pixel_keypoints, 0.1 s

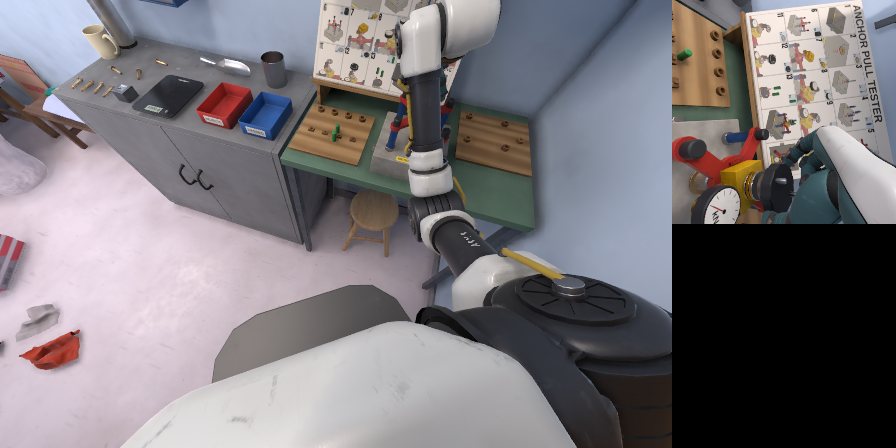R 229 -321 555, 45 27 85, -32 -84 43, 33, tips 14 13 124, 15 77 125, 6 45 63, -10 43 56, -22 42 51. Base. Camera 1384, 2 -47 -88

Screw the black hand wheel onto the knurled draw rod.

R585216527596302508594287498t501522496i502480496m500500500r500500500l500500500 B500500500
